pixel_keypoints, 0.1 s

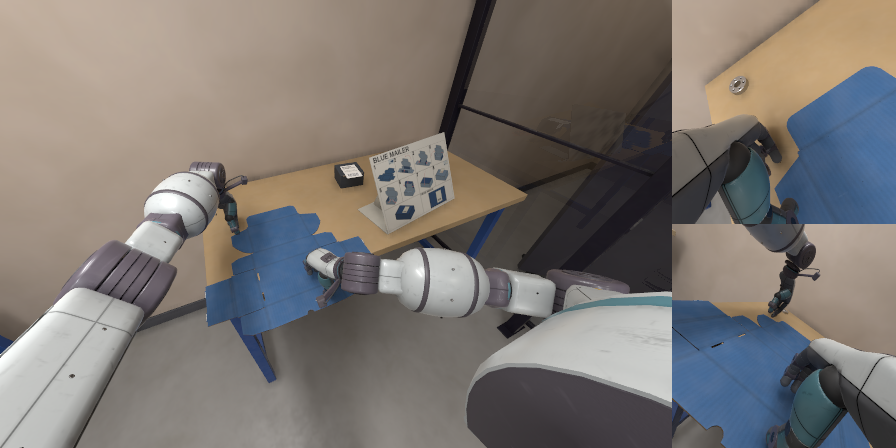R -52 174 743, -11 62 77, -55 -68 47, 63, tips 22 17 153, 30 100 154, 6 100 154. L -383 22 929, 17 93 31, 38 23 -90, 37, tips 23 -19 142, 23 -97 143, 8 -55 93. Base. Head -25 42. Camera 664, 0 -74 -67

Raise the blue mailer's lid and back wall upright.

R485556508490603504474568510t500500500i500500500m500500500 L391462500401511494400504505t500501501i500500501m500500500
